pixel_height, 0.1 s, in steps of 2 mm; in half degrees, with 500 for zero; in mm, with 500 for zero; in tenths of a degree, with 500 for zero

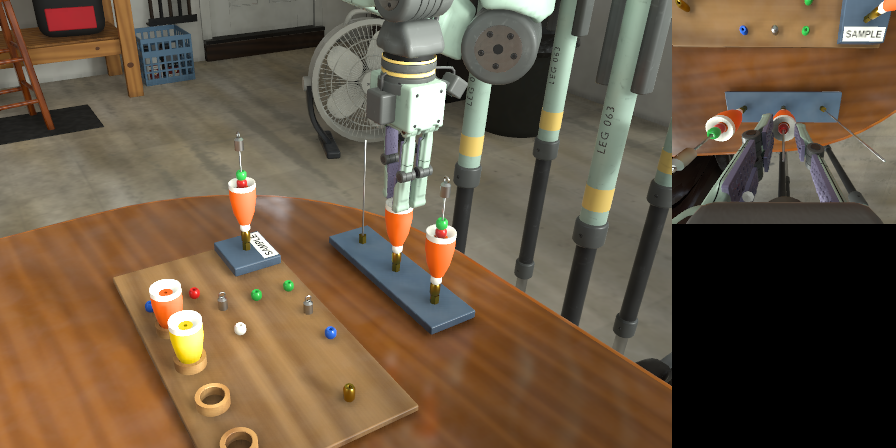R 84 361 727, 0 100 0, -51 0 86, 27. Base. Camera 1258, 0 49 87, 100 -1 0

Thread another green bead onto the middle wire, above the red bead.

R392189449 B500500500
